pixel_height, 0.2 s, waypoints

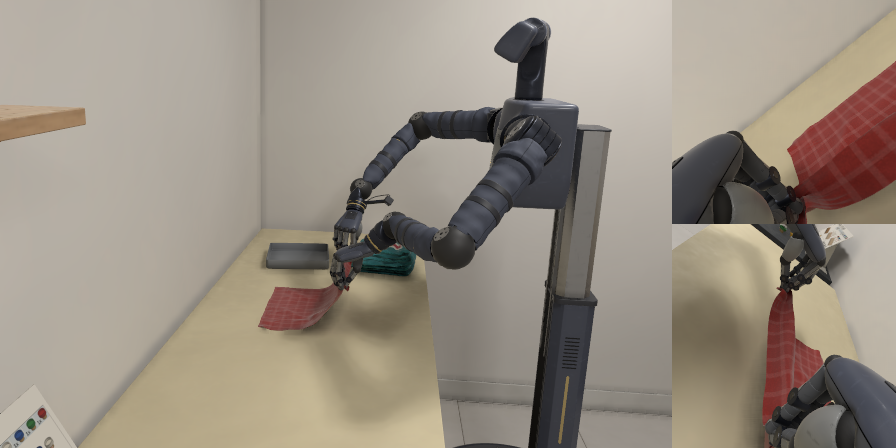R 63 590 1962, -4 100 -9, -34 -10 -93, 0, tips 14 42 124, 22 47 124, 4 52 126, -13 47 122, -28 49 109. L 34 590 1679, -17 99 2, 98 17 -10, 0, tips 12 -40 123, 21 -44 123, 3 -50 126, -13 -47 122, -28 -49 110. Base. Camera 726, 1 24 97, 100 -3 0

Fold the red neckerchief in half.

R357259118501497499501t505530485i498484493m501489495r500500500l500500500 L350290117500500497500t506473487i498512494m502511494r500499500l500500500 B500500500
